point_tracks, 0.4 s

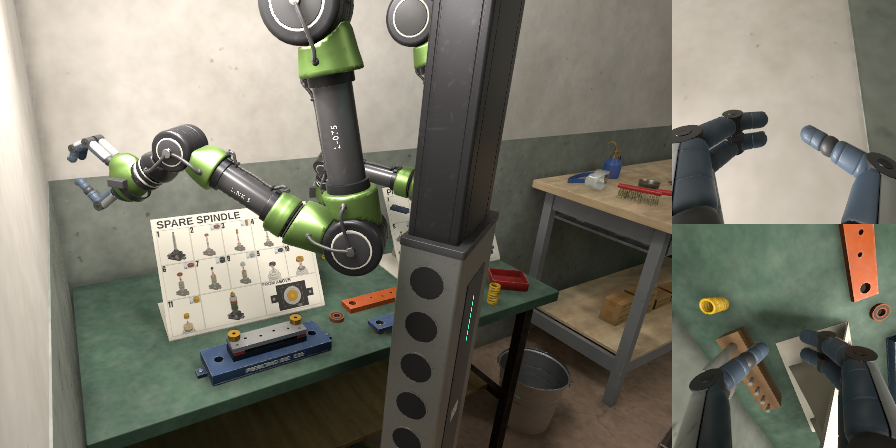R -33 12 1418, -1 92 40, 23 39 -89, 34, tips 0 -26 145, 12 25 147, -12 25 146. L -492 -104 896, -97 -16 19, -8 92 37, 32, tips 0 25 129, 12 -24 131, -12 -24 131. Base. Camera 1489, 4 -93 -37
0: (324.1, 189.0, 1.370)
1: (322.2, 223.5, 1.442)
2: (326.0, 230.7, 1.394)
3: (0.000, -0.026, 0.145)
4: (0.012, 0.025, 0.147)
5: (-0.012, 0.025, 0.146)
10: (130.5, 177.2, 0.873)
11: (75.6, 181.2, 0.905)
12: (72.3, 154.5, 0.886)
13: (0.000, 0.025, 0.129)
14: (0.012, -0.024, 0.131)
15: (-0.012, -0.024, 0.131)
base: (0.000, 0.000, 0.000)

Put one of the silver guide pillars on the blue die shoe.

0: (305.2, 176.0, 1.457)
1: (303.2, 209.3, 1.528)
2: (306.3, 215.6, 1.480)
10: (130.4, 177.3, 0.874)
11: (75.5, 181.2, 0.906)
12: (72.2, 154.5, 0.887)
14: (0.012, -0.024, 0.130)
